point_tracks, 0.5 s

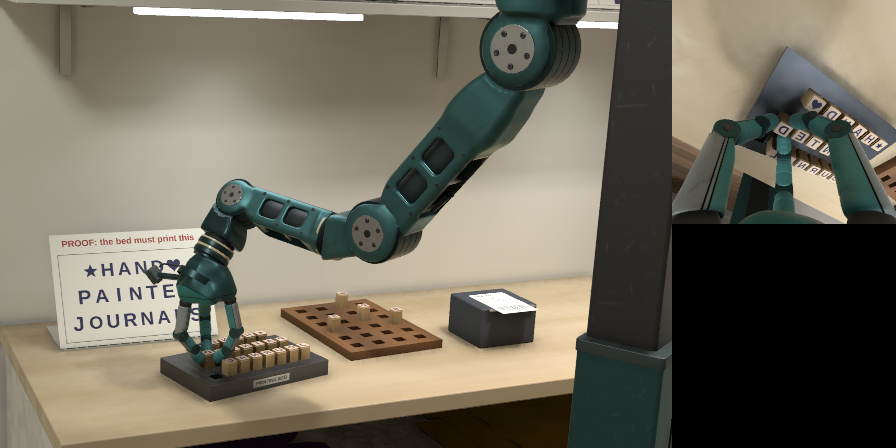R -203 204 1781, -1 96 27, 75 -17 64, 17, tips 0 -16 152, 14 8 152, -15 9 152. Base. Camera 649, 5 -97 -22
0: (205.4, 279.5, 1.749)
1: (197.4, 354.1, 1.769)
2: (216.5, 348.4, 1.792)
3: (0.000, -0.016, 0.152)
4: (0.014, 0.008, 0.152)
5: (-0.015, 0.009, 0.152)
base: (0.000, 0.000, 0.000)

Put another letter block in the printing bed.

0: (206.1, 280.9, 1.753)
1: (196.1, 356.2, 1.768)
2: (218.0, 350.2, 1.796)
3: (0.000, -0.020, 0.152)
4: (0.017, 0.010, 0.152)
5: (-0.018, 0.010, 0.152)
